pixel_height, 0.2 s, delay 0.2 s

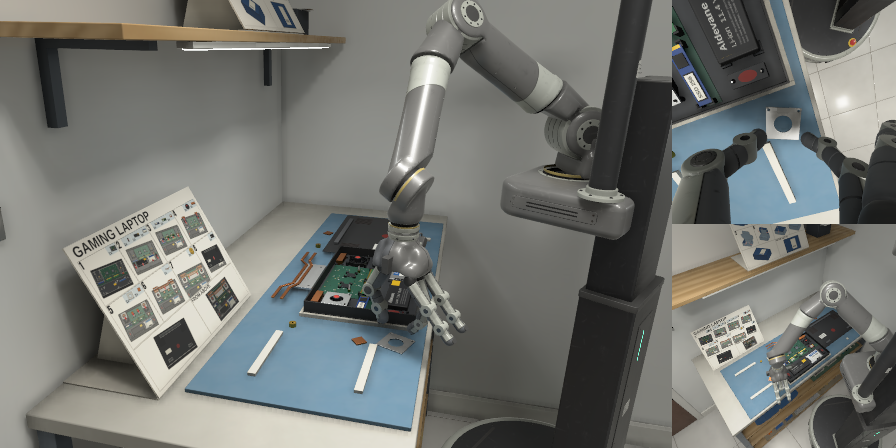R 136 525 972, 0 100 0, 81 0 -59, 45, tips 0 -35 176, 30 123 159, 0 33 178, -30 125 157. Base. Camera 593, 1 32 95, 100 -2 0

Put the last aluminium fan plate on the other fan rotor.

R397322058500500500501t500500500i500503498m500500500r500500499 B500500500
